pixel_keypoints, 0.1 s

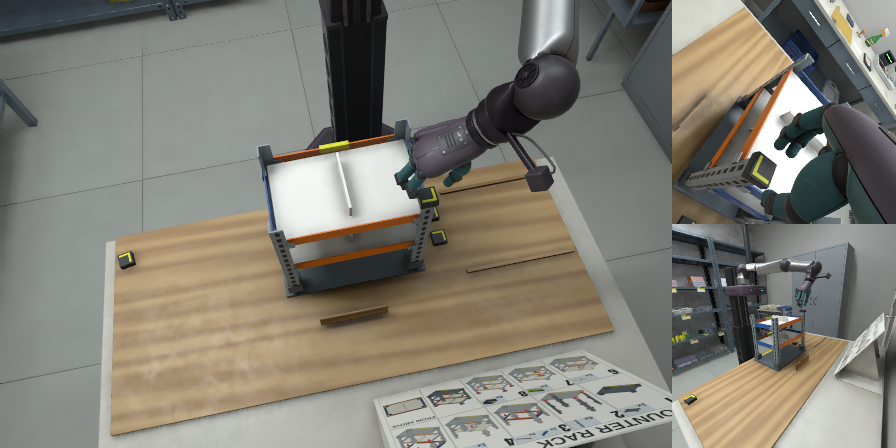R 152 -63 784, 2 32 95, -98 21 -4, 42, tips 15 18 125, 24 75 126, 6 75 125, -10 41 65, -22 40 58. Base. Camera 992, -5 -47 -88

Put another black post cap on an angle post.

R629350508633407503594419503t500500500i500500500m500500500r500500500l500500500 B500500500
